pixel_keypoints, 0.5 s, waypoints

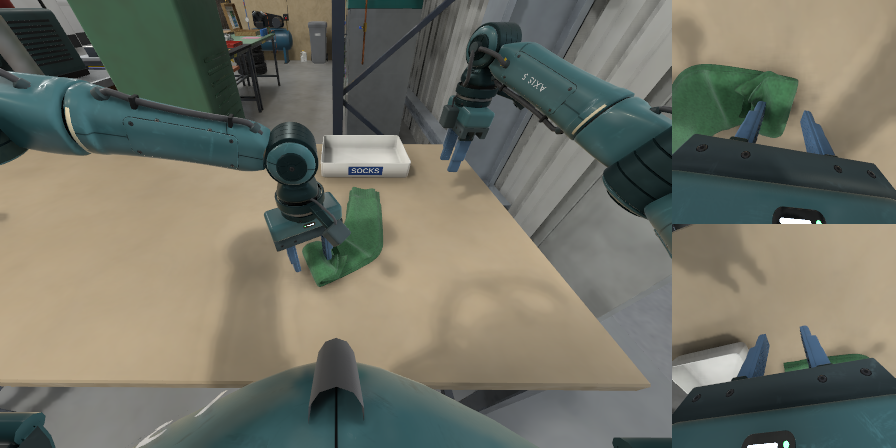R 260 -145 533, -1 73 69, -3 69 -73, 44. L -45 63 433, 5 72 69, -90 33 -28, 50. Base. Head 0 43. Camera 377, 0 -73 -68

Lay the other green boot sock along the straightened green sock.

R633319500 L467494542458572535492551534 B500500500 E499500
